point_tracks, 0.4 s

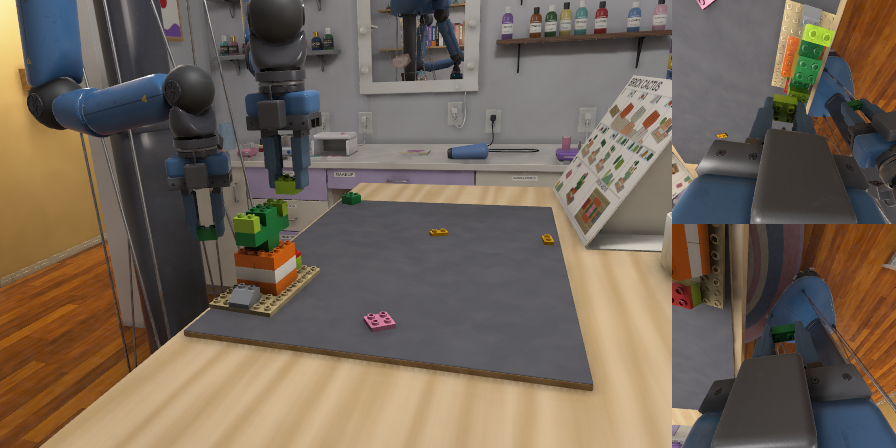R -213 8 862, 5 95 30, -99 7 -8, 30. L -68 -66 757, 5 95 30, -94 -6 34, 30. Base. Camera 321, -5 -95 -29
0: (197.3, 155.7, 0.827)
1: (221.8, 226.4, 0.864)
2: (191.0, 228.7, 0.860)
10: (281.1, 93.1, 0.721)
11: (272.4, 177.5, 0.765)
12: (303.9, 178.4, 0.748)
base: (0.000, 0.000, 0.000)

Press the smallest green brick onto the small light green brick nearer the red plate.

0: (197.1, 155.7, 0.826)
1: (212.5, 227.1, 0.863)
2: (200.3, 228.1, 0.861)
10: (251.5, 98.8, 0.689)
11: (253.9, 186.9, 0.728)
12: (266.4, 187.5, 0.720)
